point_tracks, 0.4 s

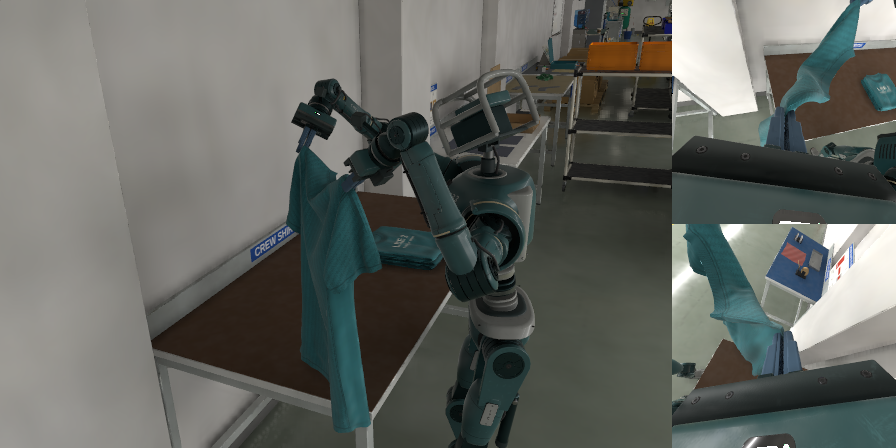R -90 -200 1514, -32 84 -43, -90 -42 -15, 3. L 29 -83 1214, -50 43 75, 74 -23 63, 3. Base. Camera 1829, -5 -93 -37
0: (316.1, 113.5, 1.566)
1: (304.8, 149.7, 1.516)
2: (297.1, 146.0, 1.512)
10: (380.0, 154.9, 1.124)
11: (352.3, 183.0, 1.221)
12: (344.5, 185.1, 1.207)
base: (0.000, 0.000, 0.000)

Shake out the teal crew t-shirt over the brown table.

0: (316.5, 113.2, 1.570)
1: (304.7, 149.0, 1.520)
2: (297.9, 145.7, 1.517)
10: (379.8, 154.3, 1.128)
11: (352.6, 182.3, 1.226)
12: (344.0, 184.5, 1.210)
base: (0.000, 0.001, 0.004)
